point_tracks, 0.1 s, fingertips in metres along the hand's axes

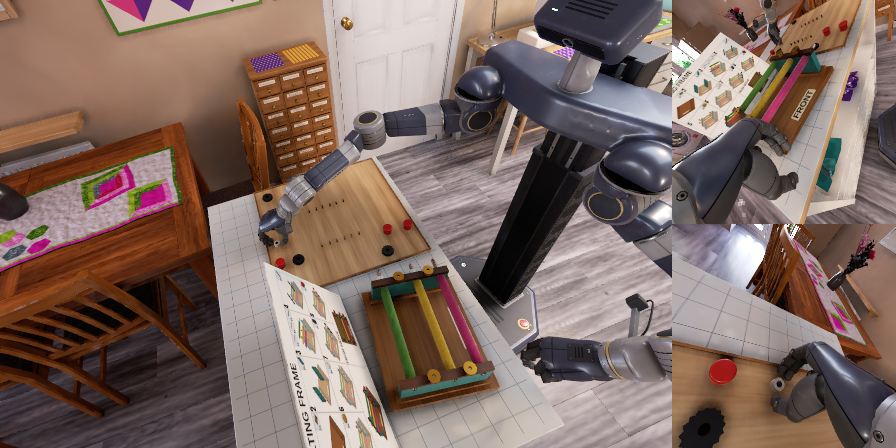R -191 56 1077, 10 64 76, -99 0 13, 31, tips 15 25 124, 24 72 125, 6 70 125, -9 40 66, -21 39 59. L 434 291 686, 10 64 76, 93 21 -30, 32, tips 15 -23 124, 24 -70 125, 6 -70 125, -10 -40 66, -21 -39 59. Base. Camera 1715, -10 -64 -76
0: (266.5, 215.9, 0.985)
1: (283.8, 240.3, 1.073)
2: (268.6, 240.2, 1.080)
3 thumb: (0.015, 0.025, 0.124)
4 index: (0.024, 0.072, 0.125)
5 middle: (0.006, 0.070, 0.125)
6 ring: (-0.009, 0.040, 0.066)
7 little: (-0.021, 0.039, 0.059)
10: (570.6, 342.5, 0.595)
11: (559.5, 368.2, 0.678)
12: (531.1, 359.7, 0.694)
13 thumb: (0.015, -0.023, 0.124)
14 index: (0.024, -0.070, 0.125)
15 middle: (0.006, -0.070, 0.125)
16 ring: (-0.010, -0.040, 0.066)
17 little: (-0.021, -0.039, 0.059)
base: (0.000, 0.000, 0.000)

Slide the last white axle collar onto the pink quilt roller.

0: (266.7, 216.2, 0.986)
1: (283.9, 240.5, 1.074)
2: (268.7, 240.5, 1.080)
3 thumb: (0.016, 0.025, 0.124)
4 index: (0.024, 0.069, 0.125)
5 middle: (0.006, 0.068, 0.125)
10: (570.4, 342.5, 0.595)
11: (559.2, 368.2, 0.678)
12: (531.1, 359.8, 0.694)
13 thumb: (0.016, -0.023, 0.124)
14 index: (0.024, -0.070, 0.126)
16 ring: (-0.010, -0.040, 0.067)
